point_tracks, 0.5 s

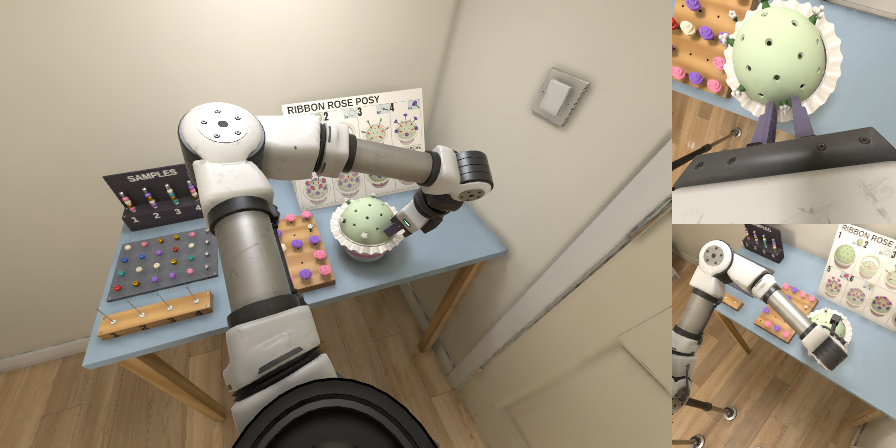R 131 8 645, -35 37 86, 68 -53 51, 22. Base. Camera 1379, 0 -69 -72
0: (425.9, 203.5, 0.542)
1: (387.4, 231.4, 0.635)
2: (397.9, 221.6, 0.656)
base: (0.000, 0.000, 0.000)

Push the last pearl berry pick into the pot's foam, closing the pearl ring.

0: (419.9, 179.1, 0.507)
1: (387.3, 220.2, 0.596)
2: (398.0, 207.7, 0.620)
